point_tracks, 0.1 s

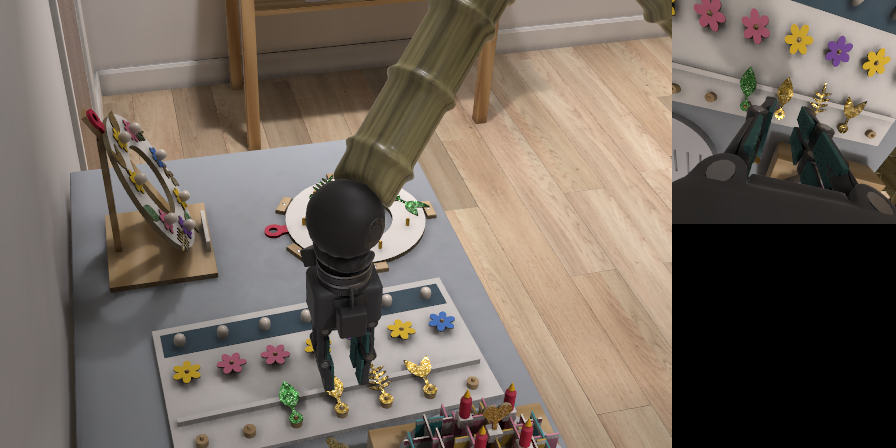R 8 173 1195, -1 78 63, 97 -14 19, 30. Camera 961, 1 -79 -62
0: (342.8, 291.7, 1.119)
1: (321.6, 365.9, 1.190)
2: (361.0, 359.2, 1.199)

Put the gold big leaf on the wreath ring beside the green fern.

0: (344.4, 313.7, 1.116)
1: (323.2, 388.0, 1.185)
2: (362.3, 380.0, 1.196)
